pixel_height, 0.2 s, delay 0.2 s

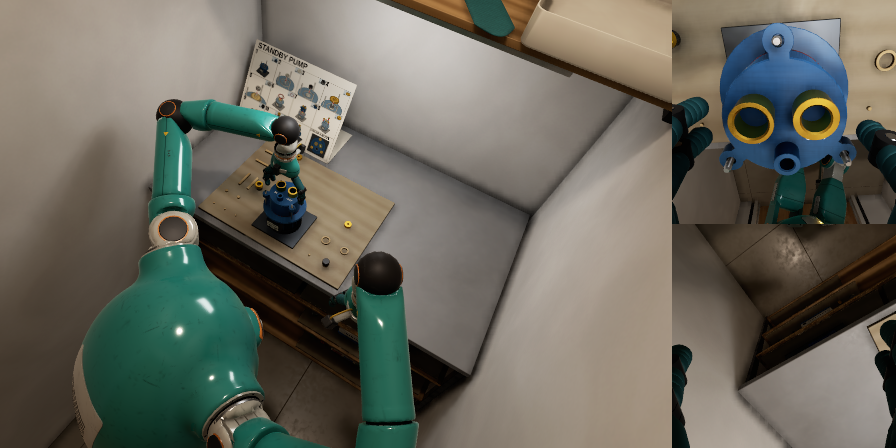R 123 786 296, 0 100 0, -49 0 87, 126, tips 0 -75 146, 12 74 147, -12 74 147. L -49 963 785, 0 100 1, 79 0 -61, 103, tips 0 60 146, 12 -60 147, -12 -59 147. Base. Camera 1145, 9 82 57, 99 -11 0

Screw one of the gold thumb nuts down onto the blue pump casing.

R355329358 L284184203500500500499t500500500i500500500m500500500 B500500500
